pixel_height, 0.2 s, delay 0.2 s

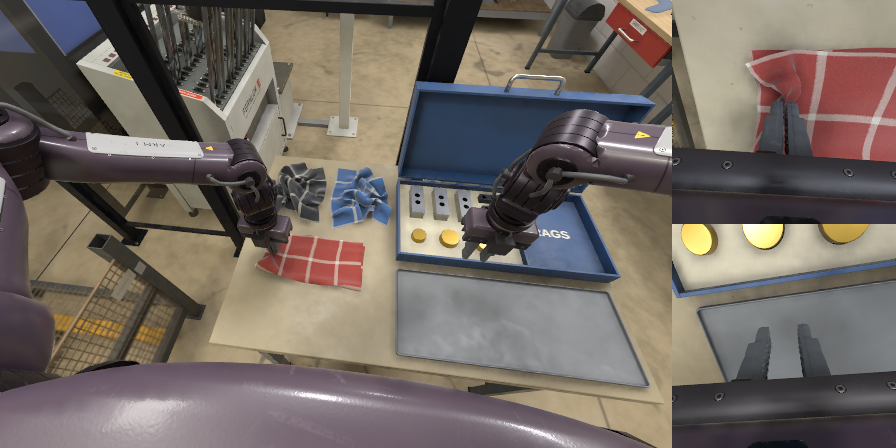R 290 515 275, 0 100 0, 98 0 -18, 26. L -161 626 353, 0 100 0, 98 0 -18, 2. Base. Head 7 56. Camera 647, 0 83 56, 100 0 0

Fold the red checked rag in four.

R474253132 L272247020500500500524 B500500500
